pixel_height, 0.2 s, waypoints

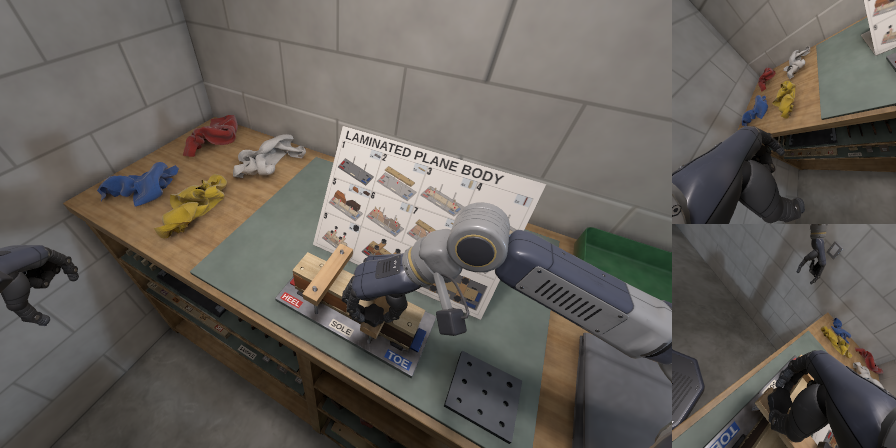R 63 499 267, 1 100 0, -98 1 20, 30, tips 15 21 124, 23 65 125, 7 67 126, -10 40 65, -21 39 58. L -458 460 279, 0 100 0, 0 0 -100, 44, tips 15 -6 124, 15 -87 125, 6 -44 74, -10 -40 66, -21 -39 59. Base. Head 0 46. Camera 641, 0 72 69, 100 0 0

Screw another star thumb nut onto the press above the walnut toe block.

R372312143501509501483t504538485i498481492m498478489r500500498l501500497 L057294182i500500500m500500500r500500500l500500500 B500500500
